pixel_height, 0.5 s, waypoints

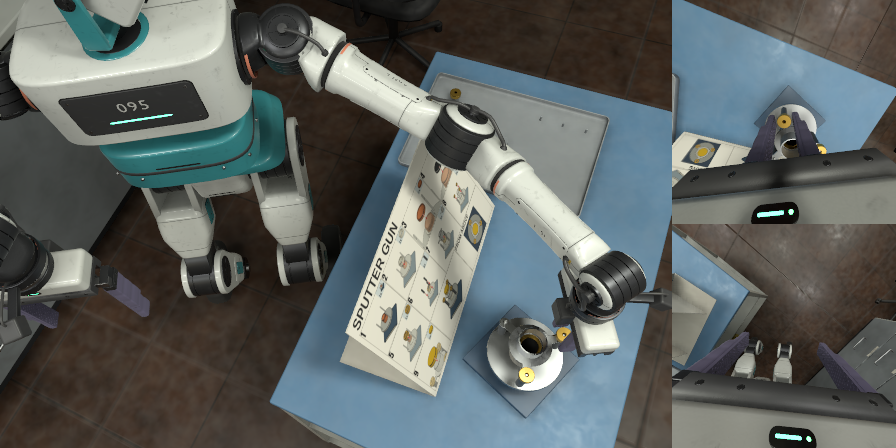R -441 770 253, 0 100 0, -100 0 -9, 128. L 270 993 258, 0 100 0, 6 0 -100, 31. Base. Camera 1127, -10 89 44, 99 12 0

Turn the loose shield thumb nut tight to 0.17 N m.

R095311358 L564334136500369500499 B500500500
